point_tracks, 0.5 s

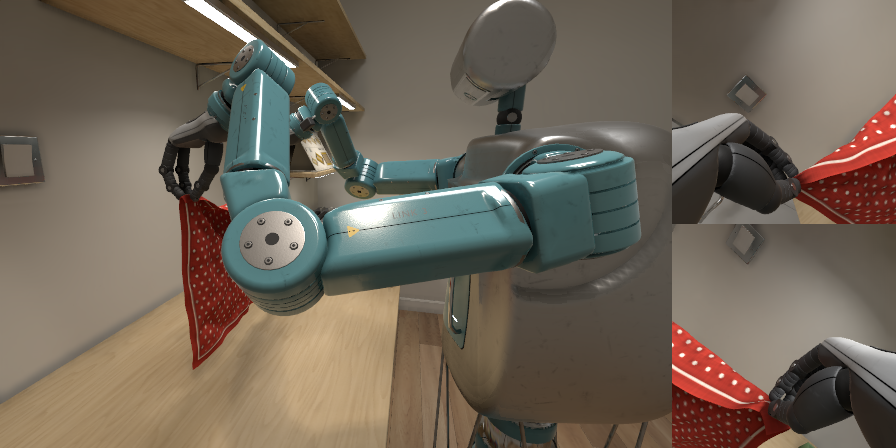R -170 -106 791, -20 95 26, -95 -25 18, 0, tips 16 44 123, 22 56 125, 4 55 124. L -237 -51 544, -21 94 25, 95 26 -19, 1, tips 16 -41 122, 21 -56 125, 4 -59 124. Base. Camera 1220, 1 -98 -22
0: (271.1, 127.1, 0.760)
1: (267.2, 179.5, 0.789)
2: (259.5, 177.6, 0.793)
3: (0.016, 0.044, 0.123)
4: (0.022, 0.056, 0.125)
5: (0.004, 0.055, 0.124)
10: (197.9, 116.5, 0.514)
11: (196.1, 193.3, 0.542)
12: (184.8, 190.2, 0.547)
13: (0.016, -0.041, 0.122)
14: (0.021, -0.056, 0.125)
15: (0.004, -0.059, 0.124)
base: (0.000, 0.000, 0.000)

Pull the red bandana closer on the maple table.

0: (289.6, 126.3, 0.731)
1: (287.0, 181.0, 0.760)
2: (279.3, 179.3, 0.765)
3: (0.017, 0.052, 0.119)
4: (0.020, 0.049, 0.122)
5: (0.004, 0.053, 0.123)
10: (198.2, 114.8, 0.492)
11: (199.3, 195.2, 0.521)
12: (189.2, 192.4, 0.527)
14: (0.021, -0.056, 0.124)
